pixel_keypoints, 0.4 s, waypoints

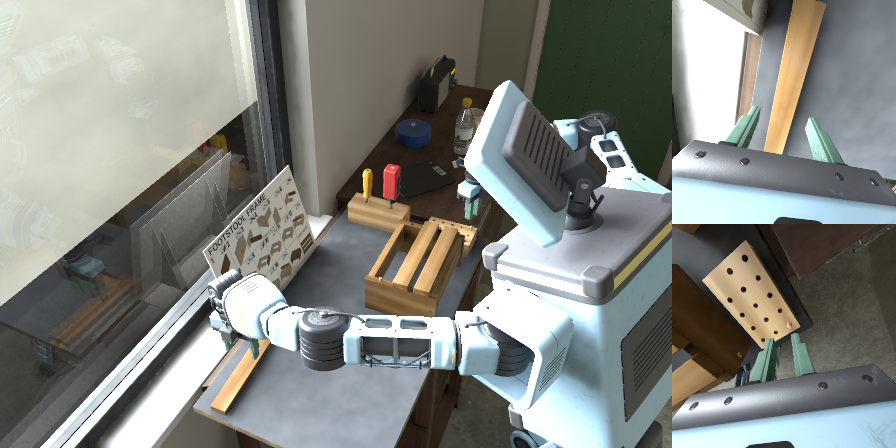R 410 -33 1803, 4 79 62, 72 -45 53, 22. L -231 308 1472, 5 78 63, 92 21 -34, 64. Base. Camera 2078, -4 -78 -62

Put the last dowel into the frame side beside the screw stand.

R638454524630506523638497522 L398635500 B500500500
